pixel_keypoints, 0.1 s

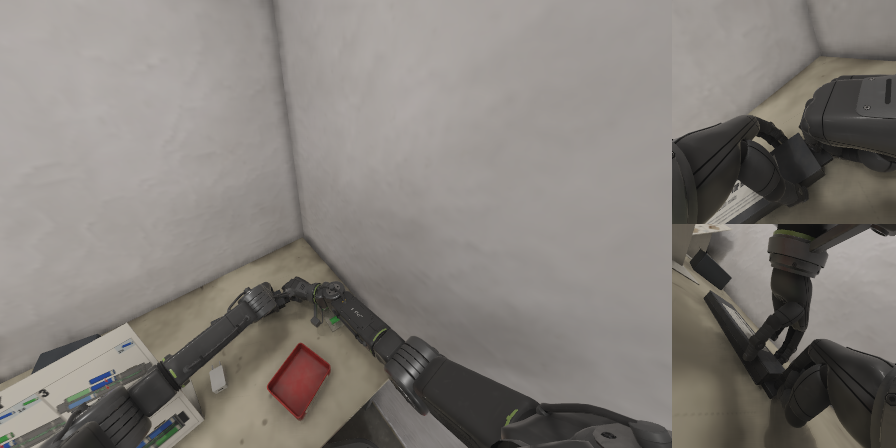R -168 246 761, -51 48 71, -77 -63 -12, 0, tips 17 37 68, 14 42 105, 5 36 63, -8 34 56, -19 33 50. L -207 253 739, 13 68 72, 51 57 -64, 58, tips 13 -4 105, 20 -75 105, 5 -75 105, -8 -34 56, -17 -33 50. Base. Camera 703, 0 -75 -66

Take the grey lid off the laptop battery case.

R464593506452610505448606506t500500500i501496499m500500500r500500500l500499501 L423586501441625505434601497t500495500i500499500m500499500r500500500l500500500 B500500500
